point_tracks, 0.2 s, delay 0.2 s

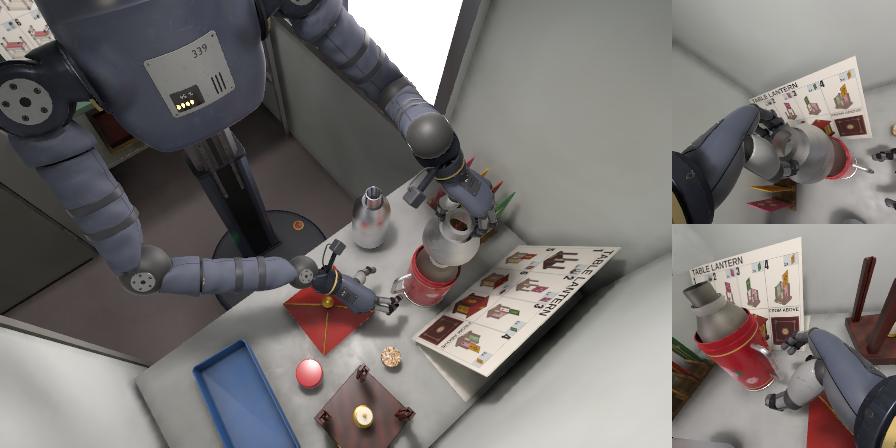R 117 150 972, 64 -11 76, 58 72 -38, 77, tips 14 1 124, 24 93 125, 7 92 125, -10 40 66, -22 39 60. L 240 -2 780, 3 44 90, -89 -39 22, 50, tips 15 -15 124, 21 -81 126, 4 -80 125, -13 -74 122, -27 -76 109. Base. Camera 1064, -2 -45 -89
0: (353.4, 296.4, 0.881)
1: (370.9, 269.0, 0.991)
2: (395.6, 299.8, 0.954)
3: (0.014, 0.001, 0.124)
4: (0.024, 0.093, 0.125)
5: (0.007, 0.092, 0.125)
6: (-0.010, 0.040, 0.066)
7: (-0.022, 0.039, 0.060)
10: (475.2, 190.7, 0.672)
11: (440.6, 215.1, 0.788)
12: (474.9, 229.2, 0.772)
13: (0.015, -0.015, 0.124)
14: (0.021, -0.081, 0.126)
15: (0.004, -0.080, 0.125)
16: (-0.013, -0.074, 0.122)
17: (-0.027, -0.076, 0.109)
base: (0.000, 0.000, 0.000)

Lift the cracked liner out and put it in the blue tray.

0: (361.7, 285.3, 0.799)
1: (373.6, 258.9, 0.915)
2: (403.1, 289.1, 0.881)
3: (0.015, 0.002, 0.124)
5: (0.006, 0.092, 0.125)
7: (-0.021, 0.039, 0.060)
10: (506.4, 173.6, 0.688)
11: (473.0, 198.9, 0.804)
12: (496.4, 215.2, 0.786)
13: (0.017, -0.040, 0.119)
14: (0.021, -0.066, 0.123)
15: (0.004, -0.072, 0.124)
